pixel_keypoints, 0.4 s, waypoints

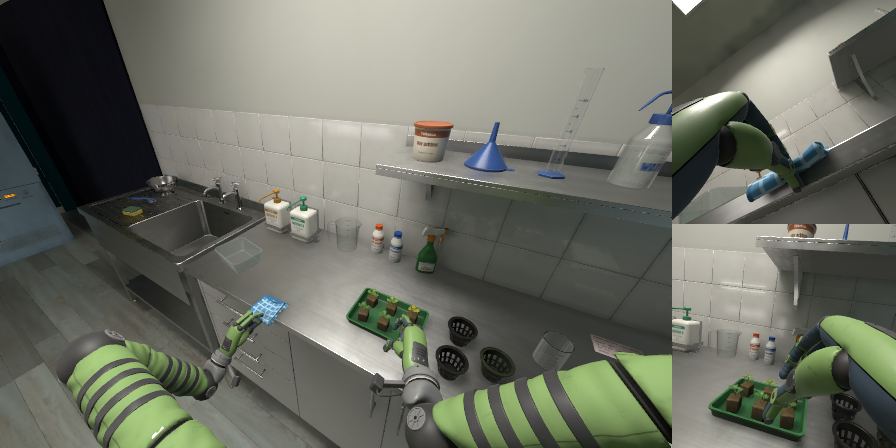R 139 283 635, -17 28 95, 43 -84 33, 22, tips 16 14 146, 15 69 144, 6 34 80. L -275 339 929, 52 -32 79, -6 91 40, 2, tips 16 -23 147, 15 -46 145, 6 -35 80. Camera 747, 0 -87 -49

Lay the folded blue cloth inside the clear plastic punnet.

R576681501551683498557654502t498499500i500500500m500500501 L396667493424637494424634499t499495499i500505499m500501501
